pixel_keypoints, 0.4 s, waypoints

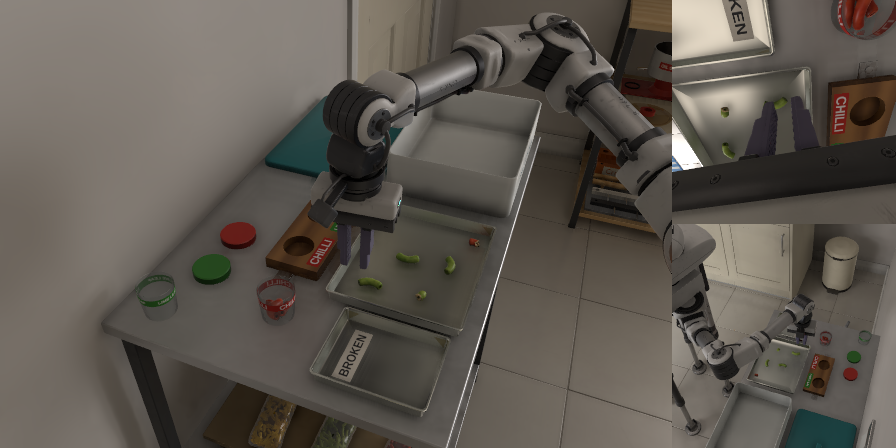R 27 46 816, 1 78 63, -95 -18 24, 17. Base. Camera 616, -1 -79 -62

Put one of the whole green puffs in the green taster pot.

R626425567628527563603522559 B500500500
